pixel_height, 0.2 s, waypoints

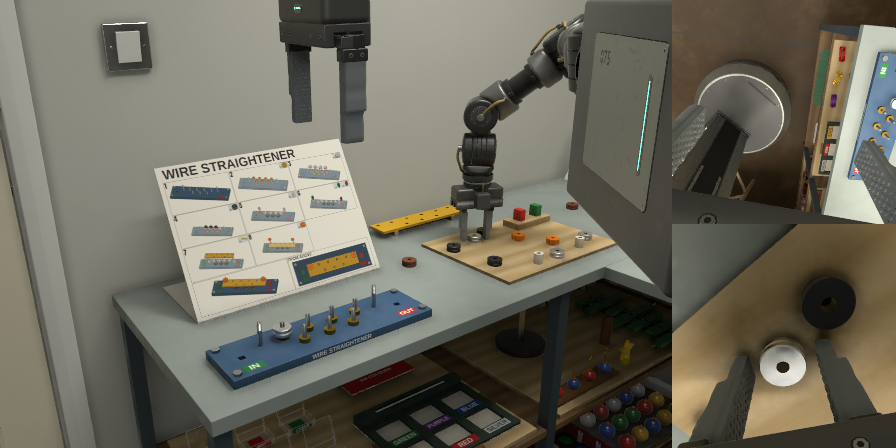R 316 532 1400, 0 100 0, 99 0 15, 45. L -14 112 630, 0 100 0, -43 0 90, 110. Base. Camera 554, -1 33 94, 100 3 0

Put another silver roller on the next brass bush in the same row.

R474229036500500500476 L324118443500500500500 B500500500
